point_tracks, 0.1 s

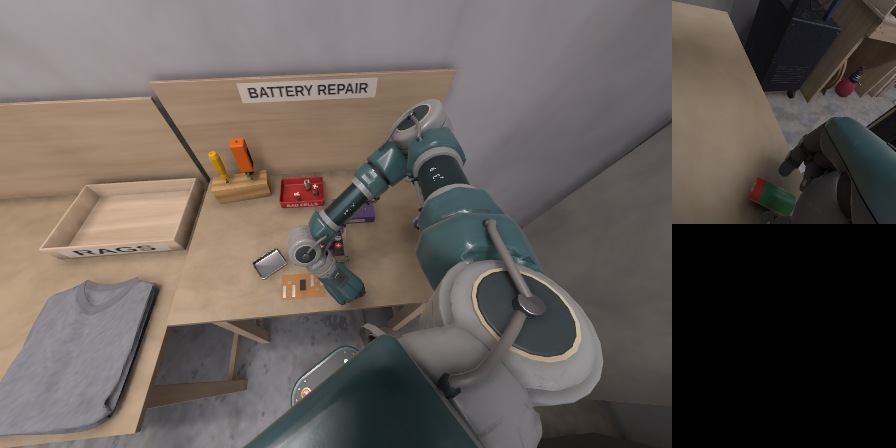R 40 177 629, 11 44 89, 77 54 -36, 23, tips 15 21 124, 15 72 126, 6 44 69, -10 41 61, -21 40 56. Base. Head -35 56. Camera 651, 0 -56 -83
0: (346.8, 276.4, 0.522)
1: (343.4, 281.3, 0.636)
2: (355.4, 291.0, 0.621)
3: (0.015, 0.021, 0.124)
4: (0.015, 0.072, 0.126)
5: (0.006, 0.044, 0.069)
6: (-0.010, 0.041, 0.061)
7: (-0.021, 0.040, 0.056)
base: (0.000, 0.000, 0.000)
head: (-0.604, 0.979)

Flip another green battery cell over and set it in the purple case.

0: (333.2, 294.2, 0.514)
1: (341.3, 283.8, 0.634)
2: (353.4, 293.9, 0.618)
3: (0.015, 0.020, 0.124)
5: (0.006, 0.044, 0.073)
6: (-0.010, 0.041, 0.064)
7: (-0.021, 0.039, 0.057)
head: (-0.601, 0.978)
